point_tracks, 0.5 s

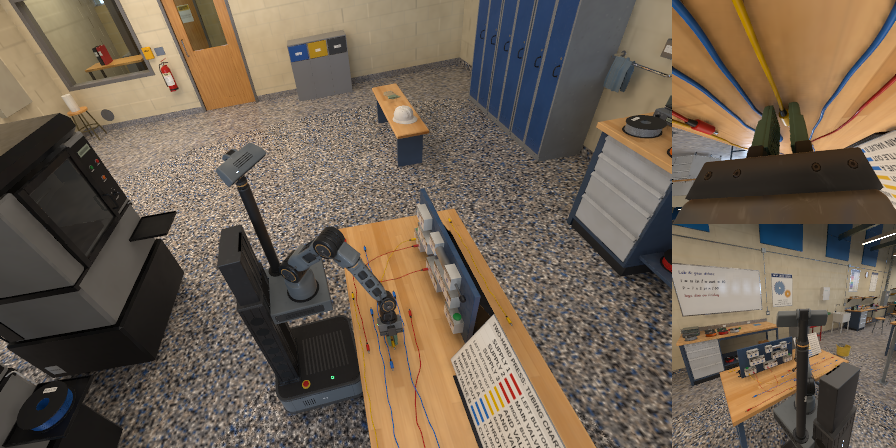R 236 488 1400, 18 94 30, 98 -19 -2, 15. Base. Camera 1327, -15 -74 -65
0: (387.4, 315.0, 1.364)
1: (387.2, 340.2, 1.400)
2: (395.5, 338.7, 1.400)
base: (0.000, 0.000, 0.000)

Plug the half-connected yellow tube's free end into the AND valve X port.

0: (387.7, 315.4, 1.366)
1: (389.3, 340.2, 1.402)
2: (394.0, 339.4, 1.401)
